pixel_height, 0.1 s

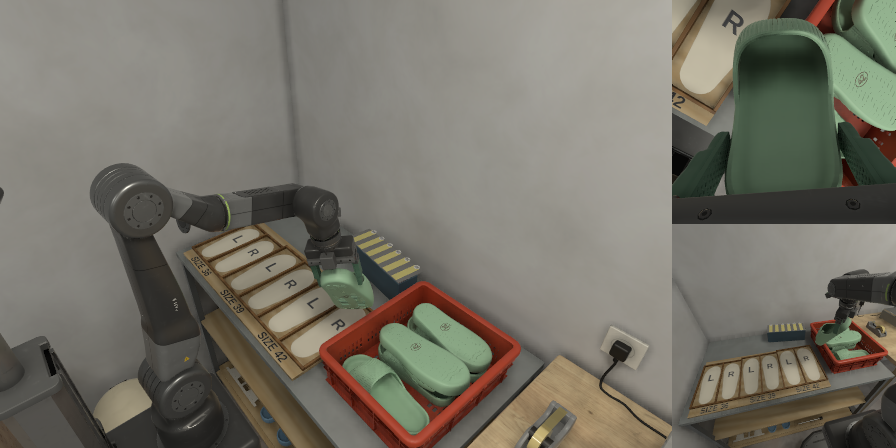R -14 713 804, 20 98 4, 97 -19 -16, 87. Base. Camera 1034, -2 56 83, 100 3 0

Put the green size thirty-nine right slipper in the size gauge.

R325269316511514500494 B500500500
